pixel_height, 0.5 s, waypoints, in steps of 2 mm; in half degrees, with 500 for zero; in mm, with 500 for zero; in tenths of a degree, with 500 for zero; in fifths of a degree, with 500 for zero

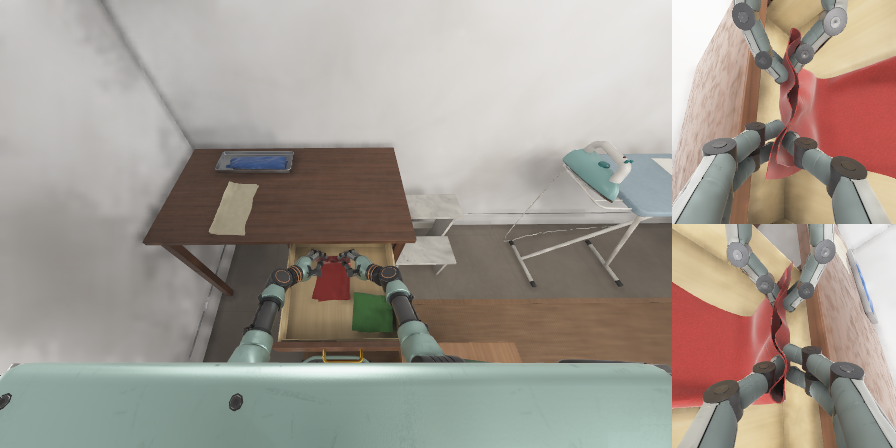R 25 808 395, -63 52 57, -1 -75 67, 0, tips 0 -4 146, 12 7 148, -12 8 146. L -59 807 395, 52 57 63, 0 74 -67, 0, tips 0 6 146, 12 -8 148, -12 -12 147. Base. Head 0 55. Camera 1600, 0 82 57, 100 0 0

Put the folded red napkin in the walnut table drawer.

R342277380492500501500t500518490i500484493m500488495 L321277380492500499500t500482490i500516493m500515494 B500500500 E500500
